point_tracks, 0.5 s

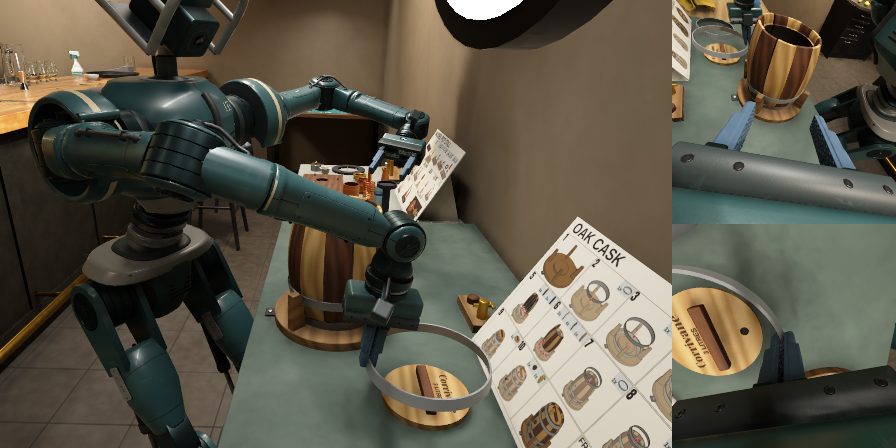R 51 209 732, -18 92 35, -98 -15 -11, 3. L 124 -126 1127, -44 66 -61, -89 -26 37, 66. Base. Camera 531, 4 -93 -36
0: (384.3, 289.9, 0.691)
1: (374.5, 357.6, 0.734)
2: (360.3, 355.8, 0.731)
10: (404.3, 142.9, 1.199)
11: (370.1, 166.7, 1.142)
12: (403.7, 174.7, 1.111)
base: (0.000, 0.000, 0.000)

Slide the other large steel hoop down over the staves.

0: (380.0, 199.9, 0.664)
1: (371.7, 276.3, 0.706)
2: (360.5, 277.4, 0.696)
10: (394.4, 129.3, 1.117)
11: (363.6, 169.9, 1.098)
12: (388.1, 168.6, 1.047)
